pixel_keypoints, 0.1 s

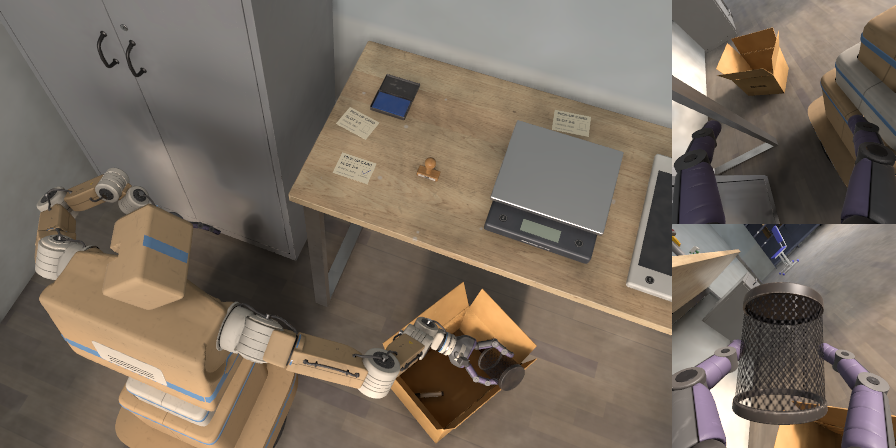R 451 395 1797, 91 41 3, -40 87 27, 72, tips 0 -47 146, 0 42 146. L -398 78 1916, 71 61 36, -64 77 -5, 126, tips 0 75 146, 0 -74 147. Camera 2439, -2 -47 -88

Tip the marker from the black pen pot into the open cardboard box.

R626677467673686472658720473t500515499i500478496 L331501500348567500380509500
